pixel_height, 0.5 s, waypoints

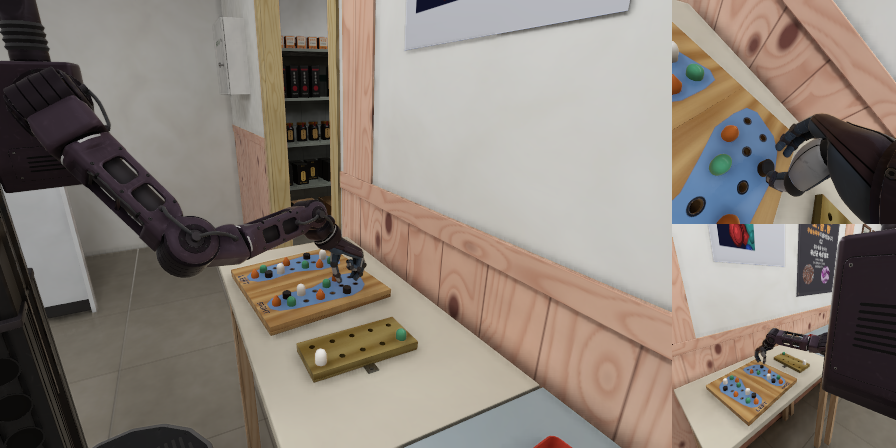R 20 426 820, 2 100 -3, 88 0 47, 27, tips 13 19 104, 20 59 105, 5 59 105, -8 34 51, -18 34 46. Camera 491, -1 33 94, 100 2 0

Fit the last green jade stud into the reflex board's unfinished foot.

R396309077503501502499t500500500i500500500m500500500r500500504l501500504
